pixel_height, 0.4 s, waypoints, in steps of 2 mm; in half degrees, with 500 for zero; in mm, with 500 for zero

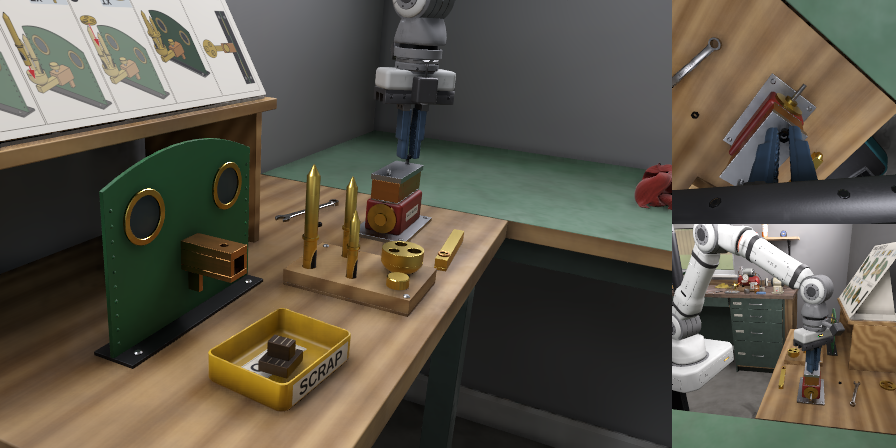R 124 197 932, 0 100 -1, 95 0 30, 9. Camera 1132, 2 33 94, 100 -6 0

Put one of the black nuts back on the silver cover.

R407153464501499500491
